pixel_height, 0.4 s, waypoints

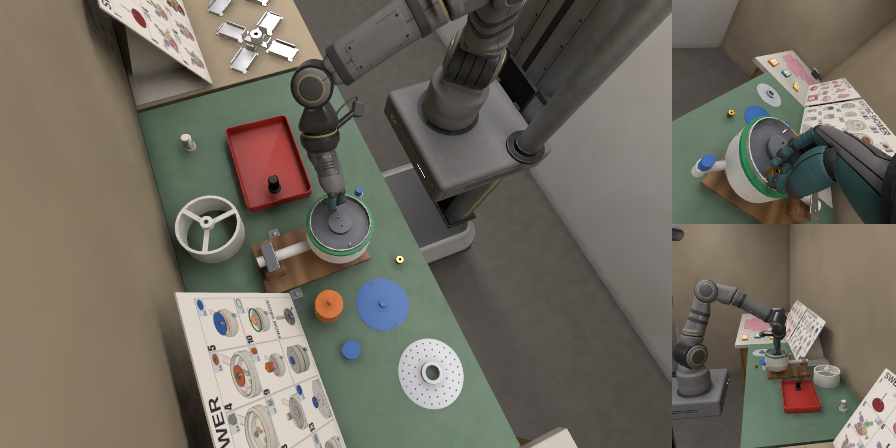R 27 658 326, 0 100 0, 24 0 -97, 7, tips 13 29 104, 21 49 106, 5 49 105. Base. Camera 804, 5 92 38, 100 -5 0

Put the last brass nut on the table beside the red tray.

R331191164500500500493t501511497i499494498m500495498 B500500500
